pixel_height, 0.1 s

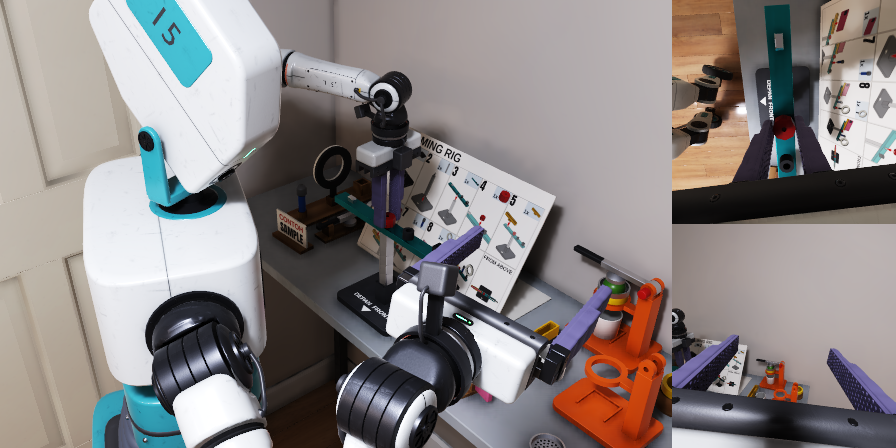R 190 434 611, 61 7 79, 78 11 -62, 128. L 88 757 1248, 0 100 1, 73 0 68, 31. Base. Camera 976, -1 53 85, 100 2 0

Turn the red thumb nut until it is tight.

R533268542 L387216219500513500490 B500500500
